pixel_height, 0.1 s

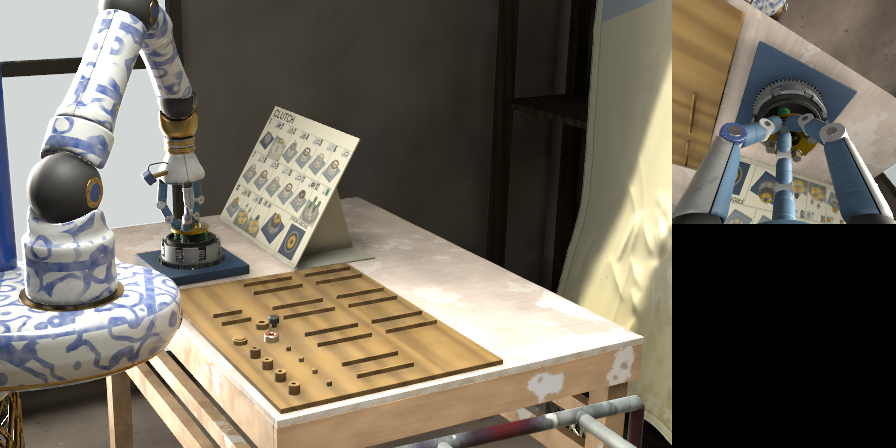R -302 600 2014, 2 100 2, -42 -1 91, 7, tips 0 -11 146, 10 5 146, -11 6 146. Base. Camera 708, 0 29 96, 100 -1 0

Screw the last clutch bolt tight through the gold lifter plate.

R183222107500554500493t500507497i490494494m509495495 B500500500
